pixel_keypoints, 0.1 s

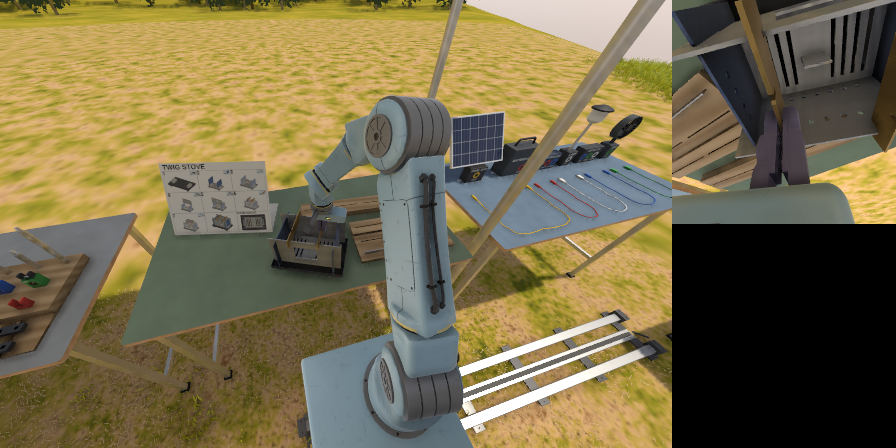R -48 10 764, -4 68 73, -99 -14 8, 2. Base. Camera 742, 0 -69 -72

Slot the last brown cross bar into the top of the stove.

R485468512487507511484506510 B500500500
